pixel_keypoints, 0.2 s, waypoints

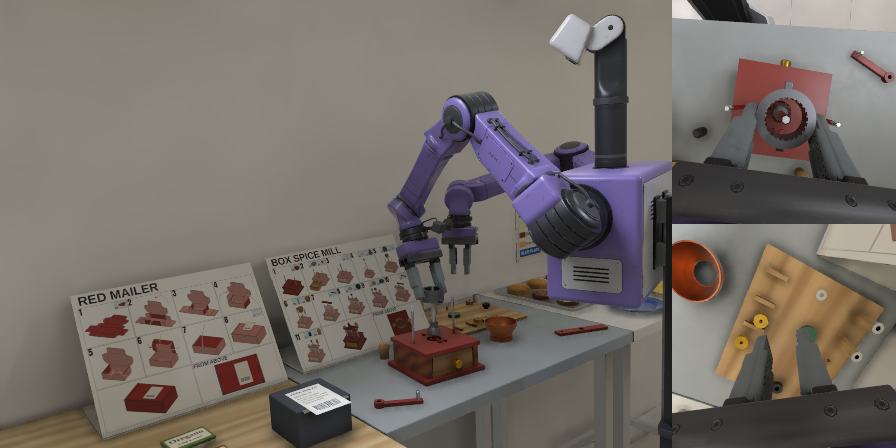R 351 130 1748, 2 100 3, -92 0 39, 26. L 222 159 1454, 24 94 -23, -89 13 -43, 51. Base. Camera 568, -7 -99 -15

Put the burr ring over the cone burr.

R622504500 L580548503582624505604617502 B500500500
